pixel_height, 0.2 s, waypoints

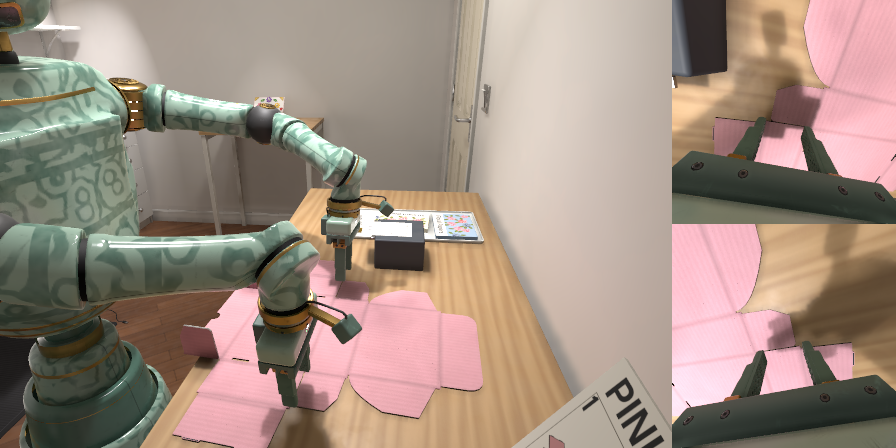R -68 437 447, 1 99 11, -23 11 -97, 50. L 4 434 753, -3 99 -11, -23 -12 -97, 50. Base. Camera 474, -1 40 92, 100 3 0

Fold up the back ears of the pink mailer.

R305396014499500499500 L350277016500500499500 B500500500
